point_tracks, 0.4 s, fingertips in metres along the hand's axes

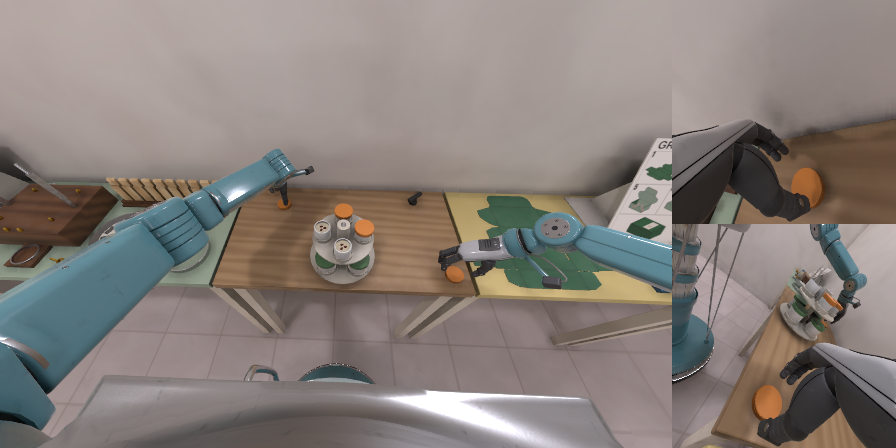R 331 122 600, 0 60 80, -96 -23 18, 63, tips 15 8 124, 21 85 125, 4 86 125. L -191 -98 763, 0 59 80, 59 65 -48, 62, tips 15 -8 124, 21 -85 126, 4 -86 126. Base. Head 2 53. Camera 1373, 0 -60 -80
0: (482.4, 245.1, 0.504)
1: (475.3, 272.8, 0.592)
2: (442.7, 264.5, 0.607)
3 thumb: (0.015, 0.008, 0.124)
4 index: (0.021, 0.085, 0.125)
5 middle: (0.004, 0.086, 0.125)
10: (270.6, 165.9, 0.667)
11: (284.6, 201.4, 0.743)
12: (273.4, 187.2, 0.783)
13 thumb: (0.015, -0.008, 0.124)
14 index: (0.021, -0.085, 0.126)
15 middle: (0.004, -0.086, 0.126)
base: (0.000, 0.000, 0.000)
head: (0.037, 0.929)

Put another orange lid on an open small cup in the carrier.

0: (482.3, 245.1, 0.504)
1: (475.3, 272.8, 0.592)
2: (442.6, 264.5, 0.607)
4 index: (0.021, 0.086, 0.125)
10: (273.9, 168.4, 0.662)
11: (287.6, 203.9, 0.738)
12: (276.2, 189.5, 0.778)
13 thumb: (0.015, -0.009, 0.124)
